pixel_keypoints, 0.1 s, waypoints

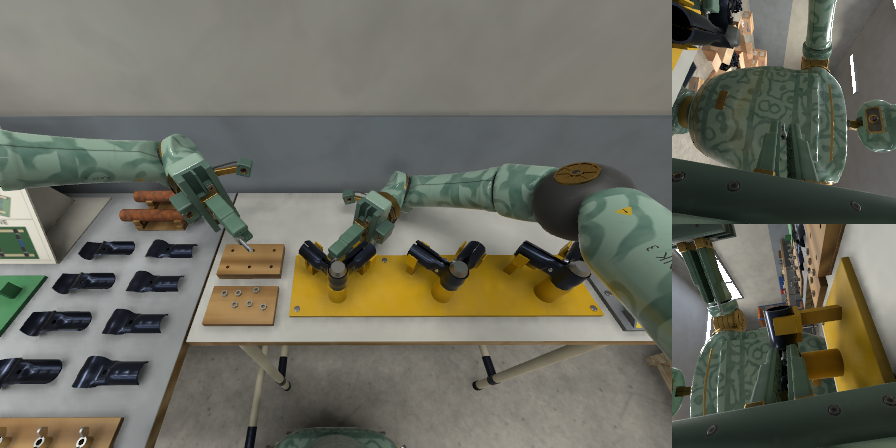R 1 49 449, -67 57 -48, -6 60 80, 9. L -130 9 343, 69 56 -47, -6 -60 -80, 8. Base. Head 0 50. Camera 451, 0 -64 -77

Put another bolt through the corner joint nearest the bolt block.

R539487496498538504497546488 L364443501400502511406514491 B500500500 E502500
